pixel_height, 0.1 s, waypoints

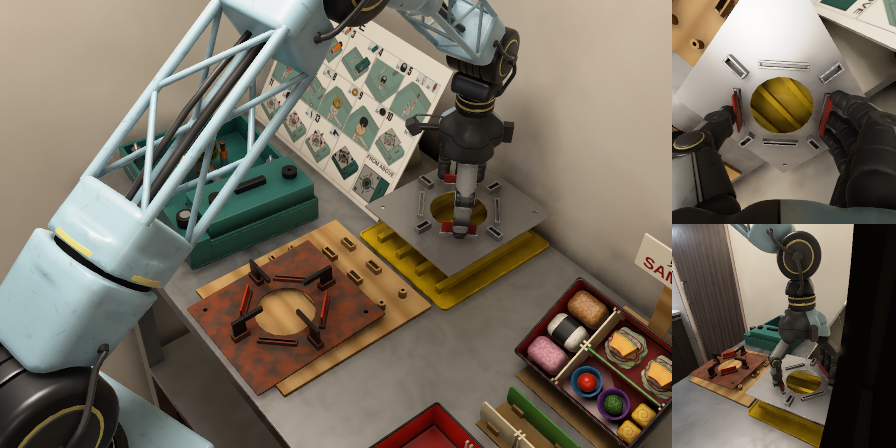R 215 861 1007, 0 100 0, 13 0 99, 121, tips 0 -76 176, 30 68 178, 0 68 178, -30 67 178. Camera 969, 0 68 74, 100 -1 0

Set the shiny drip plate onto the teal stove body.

R460178147499501501485t500529501i500484501m500483501r500483501
